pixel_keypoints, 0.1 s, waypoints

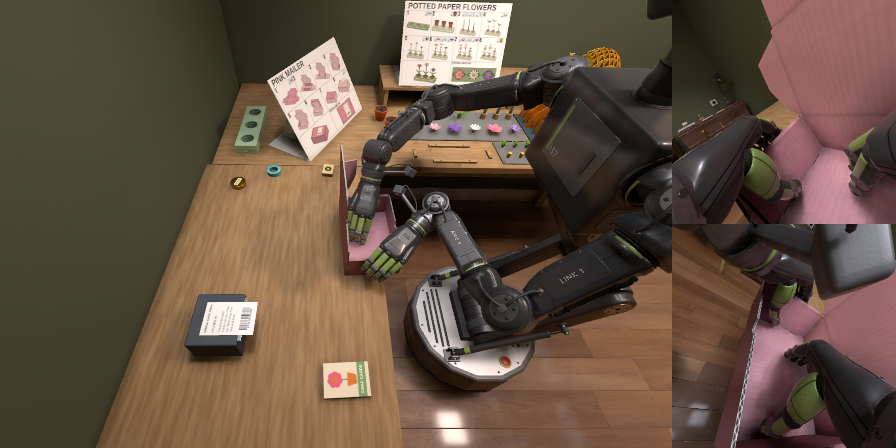R 90 7 951, -4 65 76, -29 72 -63, 96, tips 16 -9 123, 21 106 124, 4 107 125, -12 107 122, -28 103 103. L 99 106 840, -50 66 55, 51 -29 81, 58, tips 14 -10 124, 21 -83 125, 4 -83 126, -13 -84 122, -27 -86 110. Base. Camera 1533, 2 -63 -77

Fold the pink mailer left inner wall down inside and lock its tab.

R534465518534484516524526520t503500500i500500500m497504501r500500500l500501499 L559516498540557489527568503t498499500i500500500r500500500l500499500 B500500500
